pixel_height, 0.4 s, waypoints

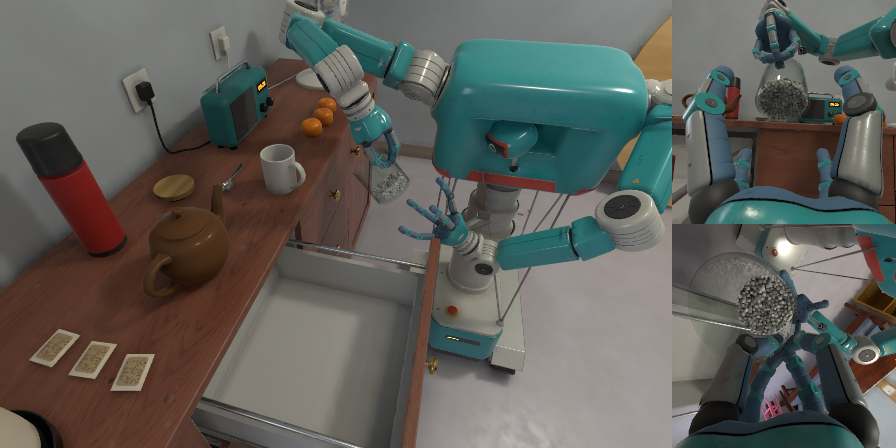R 106 430 678, 49 87 -3, 75 -44 -49, 0, tips 0 -10 123, 9 0 119, 0 0 119, -8 0 117. L 188 547 669, -77 -59 23, 61 -60 51, 126, tips 0 70 123, 70 0 123, 0 -70 123, -70 0 123. Camera 770, -1 67 74, 100 2 0

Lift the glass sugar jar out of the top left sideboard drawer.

R389160341500500500500t499526480i479500484m500476478r517500487 L421205222500500500501t500501500i500500500m500500500r500500500
